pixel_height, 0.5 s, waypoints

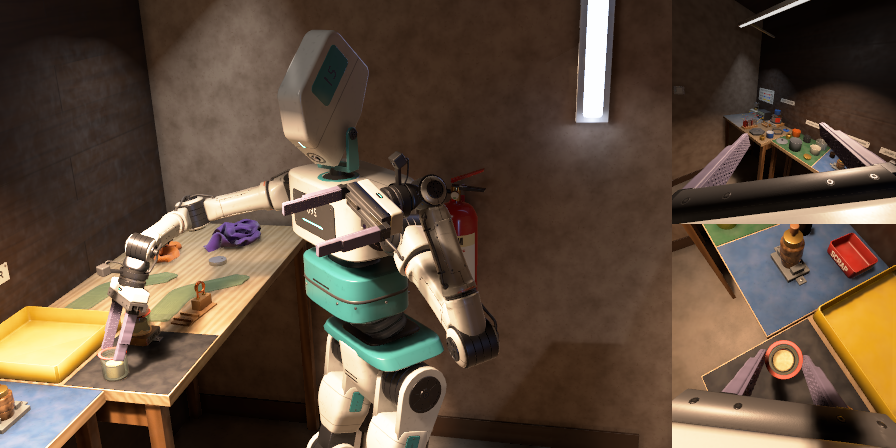R -586 853 1661, -33 91 -25, -60 0 80, 67. L -79 443 1297, -89 7 -45, -45 -29 84, 128. Base. Camera 921, -2 32 95, 100 6 0

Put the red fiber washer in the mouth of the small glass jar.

R113352062505500494517 L304227478 B500500500
